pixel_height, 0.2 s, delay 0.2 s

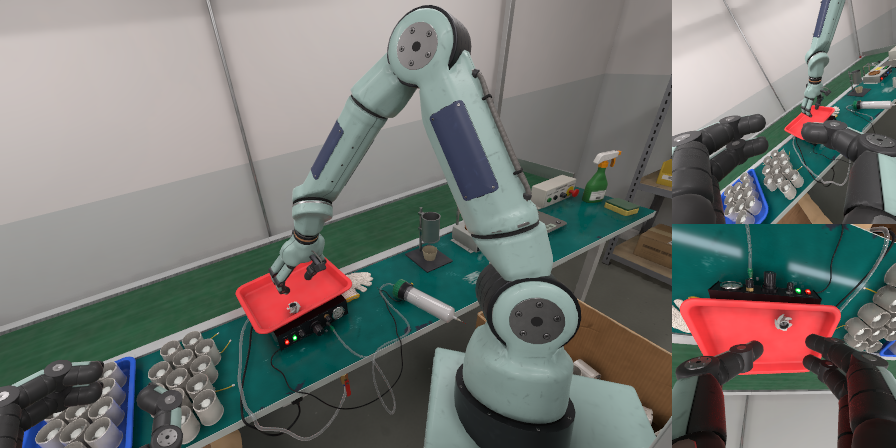R -177 553 679, -32 92 24, -81 -13 -57, 53, tips 0 -39 176, 15 37 178, -15 37 178. L -267 293 211, -1 15 99, 92 39 -5, 40, tips 0 32 158, 15 -30 160, -15 -30 160. Camera 764, -6 50 86, 99 12 0

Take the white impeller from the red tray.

R297286183500500500501t500500500i500500500m500500500 L124382471500500500501t500500500i500500500m500500500
